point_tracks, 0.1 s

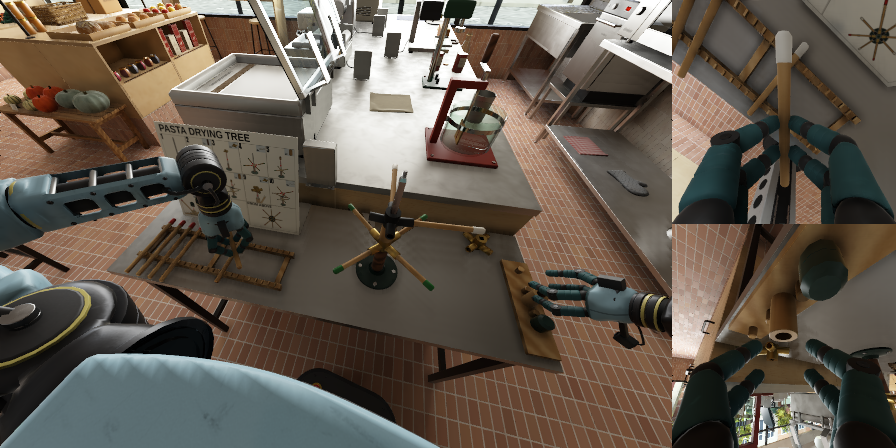R 492 146 524, -32 -2 95, -89 36 -29, 44, tips 18 -30 131, 19 30 131, -19 31 131, -19 -30 131. L -254 52 550, -11 64 76, 88 -29 37, 5, tips 19 11 130, 19 -10 131, -19 -10 131, -19 11 130. Base. Camera 1371, 0 -63 -78
0: (624.7, 304.3, 0.410)
1: (553.7, 279.5, 0.533)
2: (536.9, 291.7, 0.515)
3: (0.018, -0.030, 0.131)
4: (0.019, 0.030, 0.131)
5: (-0.019, 0.031, 0.131)
6: (-0.019, -0.030, 0.131)
10: (217.6, 210.5, 0.459)
11: (237.0, 242.5, 0.555)
12: (226.3, 245.7, 0.545)
13: (0.019, 0.011, 0.130)
14: (0.019, -0.010, 0.131)
15: (-0.019, -0.010, 0.131)
16: (-0.019, 0.011, 0.130)
base: (0.000, 0.000, 0.000)

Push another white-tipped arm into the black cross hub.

0: (624.8, 304.4, 0.410)
1: (553.8, 279.5, 0.533)
2: (536.9, 291.8, 0.515)
4: (0.019, 0.031, 0.132)
5: (-0.019, 0.030, 0.131)
10: (229.7, 208.0, 0.447)
11: (244.7, 242.2, 0.540)
12: (236.5, 245.9, 0.530)
13: (0.019, -0.009, 0.120)
14: (0.019, 0.020, 0.111)
15: (-0.019, 0.021, 0.110)
16: (-0.019, -0.018, 0.112)
